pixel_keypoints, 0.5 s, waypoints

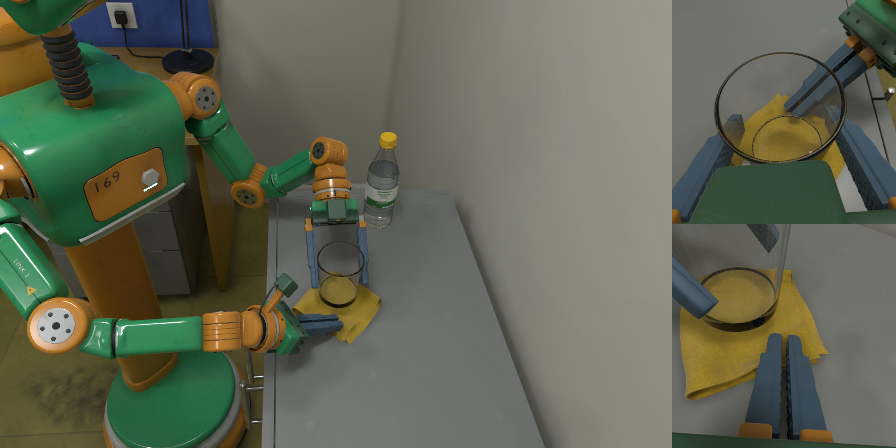R -5 171 860, 68 9 73, 55 59 -59, 4. L 7 96 860, 9 98 -17, -99 6 -14, 75. Camera 738, 5 -72 -69

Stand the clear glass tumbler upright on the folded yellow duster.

R444652500492638502501655498 L496492513478594515526589513
